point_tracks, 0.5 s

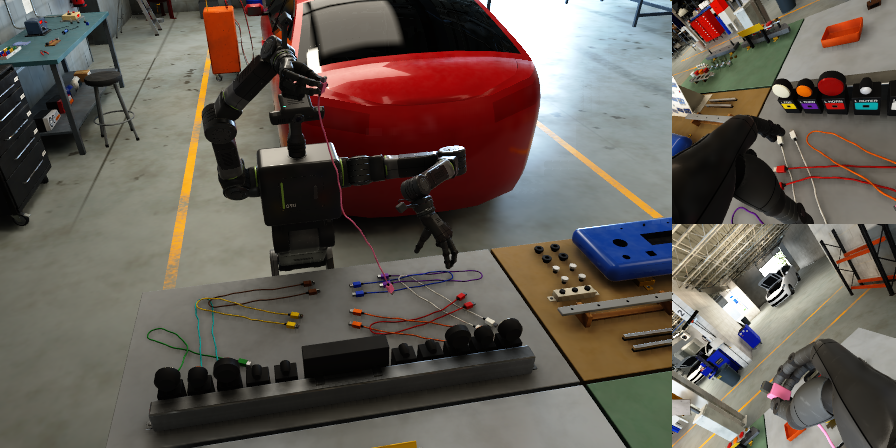R -40 -328 1216, 85 43 -32, -51 48 -71, 12, tips 14 33 124, 23 60 125, 6 61 125, -10 43 55, -22 42 51. L 303 103 1606, -6 89 46, -76 -34 56, 96, tips 15 12 123, 24 -105 124, 6 -106 125, -10 -40 66, -21 -39 60. Base. Camera 1191, -3 -84 -55
0: (276.7, 67.0, 1.254)
1: (321.5, 82.0, 1.227)
2: (314.2, 86.0, 1.205)
3: (0.014, 0.033, 0.124)
4: (0.023, 0.060, 0.125)
5: (0.006, 0.061, 0.125)
6: (-0.010, 0.043, 0.055)
7: (-0.022, 0.042, 0.051)
10: (437.9, 221.8, 1.551)
11: (416.4, 249.1, 1.638)
12: (448.5, 263.1, 1.574)
13: (0.015, 0.012, 0.123)
14: (0.024, -0.105, 0.124)
15: (0.006, -0.106, 0.125)
16: (-0.010, -0.040, 0.066)
17: (-0.021, -0.039, 0.060)
base: (0.000, 0.000, 0.000)

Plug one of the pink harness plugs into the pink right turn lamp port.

0: (260.6, 67.9, 1.257)
1: (301.8, 84.8, 1.221)
2: (296.6, 87.2, 1.207)
3: (0.017, 0.058, 0.114)
4: (0.022, 0.048, 0.121)
5: (0.006, 0.050, 0.120)
6: (-0.010, 0.044, 0.055)
10: (438.0, 221.8, 1.551)
11: (416.5, 249.1, 1.639)
12: (448.6, 263.1, 1.574)
14: (0.024, -0.106, 0.124)
17: (-0.021, -0.039, 0.059)
